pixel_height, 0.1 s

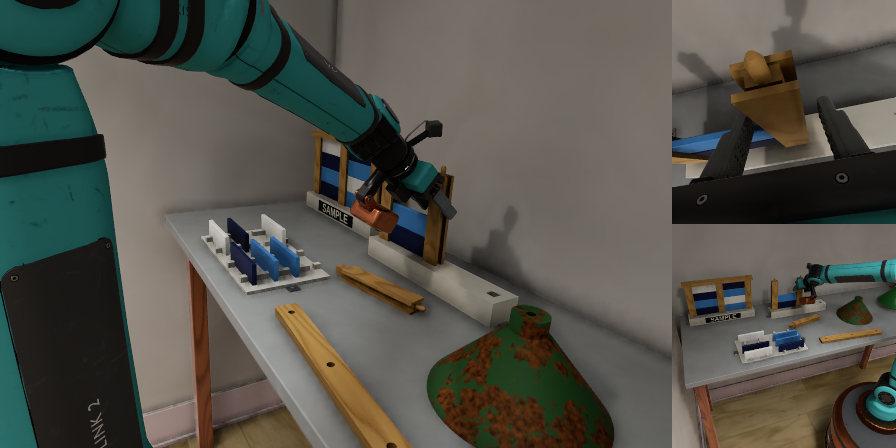R 200 214 818, 65 66 37, 50 0 -87, 60. Base. Camera 371, 1 30 95, 100 -5 0

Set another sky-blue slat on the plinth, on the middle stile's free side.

R430200171500501501500 B500500500
